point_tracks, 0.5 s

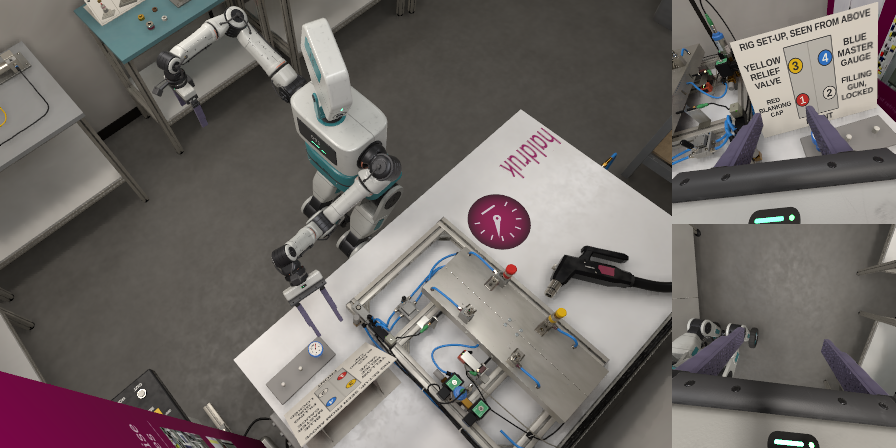R -534 -417 1883, 6 44 90, -67 -65 36, 128. L -24 316 1574, 52 84 14, -83 54 -16, 72. Base. Camera 1740, -6 -44 -90
0: (181.9, 90.0, 1.776)
1: (203.8, 123.1, 1.857)
2: (181.4, 100.5, 1.910)
10: (307.1, 292.4, 1.558)
11: (315.2, 332.4, 1.567)
12: (339.5, 315.6, 1.582)
base: (0.000, 0.000, 0.000)

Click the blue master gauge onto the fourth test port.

0: (181.8, 90.0, 1.776)
1: (203.8, 123.0, 1.857)
2: (181.3, 100.5, 1.910)
10: (290.8, 300.6, 1.609)
11: (294.6, 339.9, 1.617)
12: (319.8, 326.2, 1.632)
